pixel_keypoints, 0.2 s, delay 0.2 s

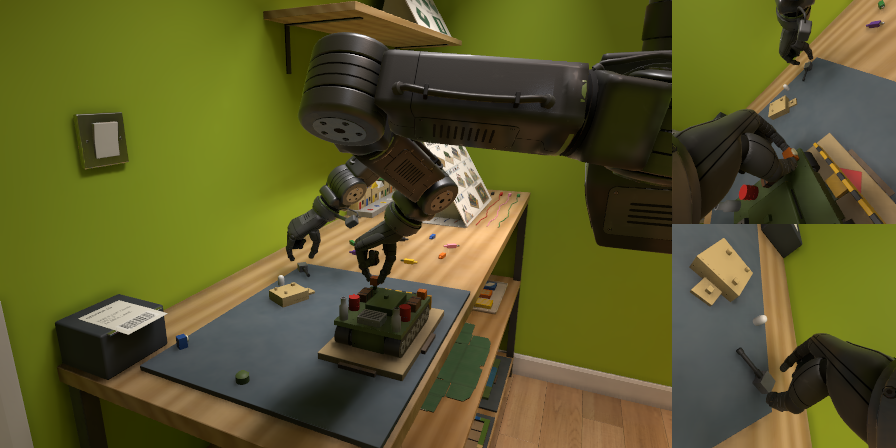R -80 74 1098, -8 82 57, -96 9 -27, 19, tips 12 17 104, 13 61 106, 6 36 62, -8 34 55, -18 34 49. L 72 96 850, 2 96 27, 89 11 -44, 2, tips 13 -30 103, 13 -52 104, 6 -38 53, -8 -35 47, -18 -35 43. Base. Camera 411, -2 -96 -27

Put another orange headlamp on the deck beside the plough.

R467482500475544501456547499t500500500i500500500m500500500r500500500l500500500 L539488503543584504534582501t501487495i502513495m500500500r500500500l500500500 B500500500
